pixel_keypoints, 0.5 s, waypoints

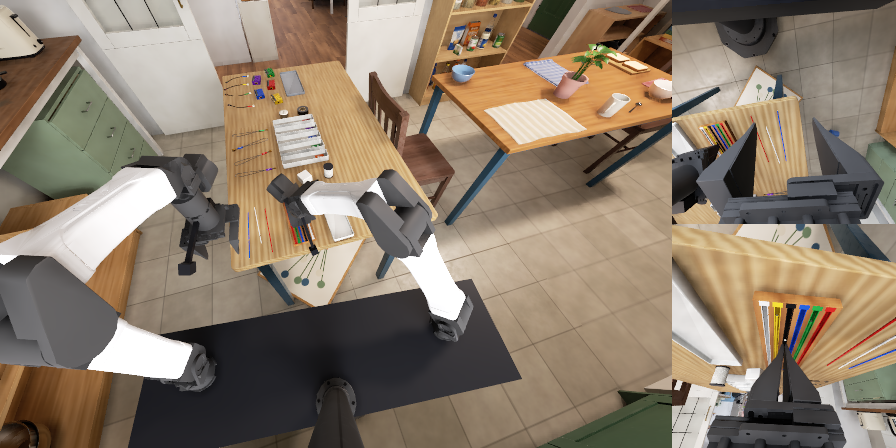R -118 -2 779, -18 1 98, -95 27 -18, 2. L -294 75 579, -3 52 86, -98 16 -12, 75. Camera 692, 0 -53 -85

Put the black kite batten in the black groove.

R466499507467499505464500508 L363508500366547500405537500
